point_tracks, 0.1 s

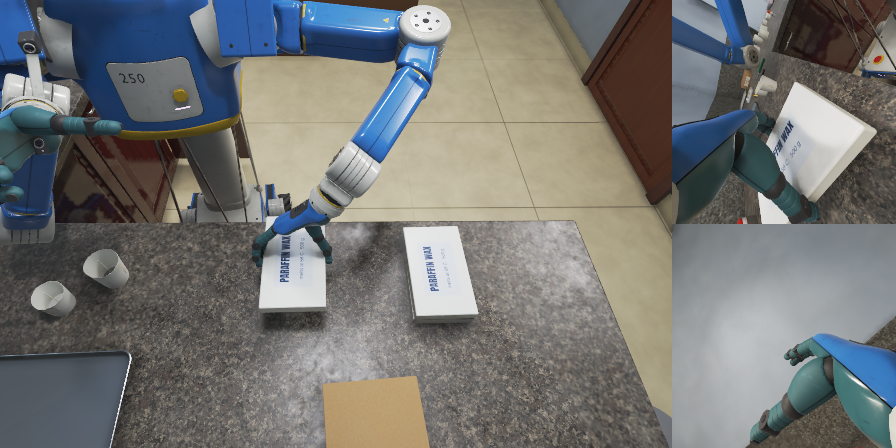R -270 -71 384, 92 21 -33, -39 58 -72, 96, tips 15 -12 123, 21 106 124, 4 106 125. L -77 70 756, 0 85 53, 100 -1 2, 96, tips 16 15 121, 21 -116 117, 5 -116 119. Camera 1558, 1 -54 -84
0: (-15.1, 134.3, 0.424)
1: (108.5, 127.0, 0.426)
2: (2.6, 180.5, 0.343)
3: (0.015, -0.012, 0.123)
4: (0.021, 0.106, 0.124)
5: (0.004, 0.106, 0.125)
10: (291.8, 204.8, 0.692)
11: (325.1, 258.6, 0.757)
12: (265.1, 259.3, 0.754)
13: (0.016, 0.015, 0.121)
14: (0.021, -0.116, 0.117)
15: (0.005, -0.116, 0.119)

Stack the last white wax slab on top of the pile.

0: (-15.2, 134.0, 0.424)
1: (108.2, 126.6, 0.426)
2: (2.1, 179.9, 0.343)
10: (324.4, 201.8, 0.687)
11: (355.5, 256.1, 0.752)
12: (295.1, 257.0, 0.749)
13: (0.015, -0.008, 0.125)
14: (0.021, -0.103, 0.121)
15: (0.004, -0.107, 0.120)
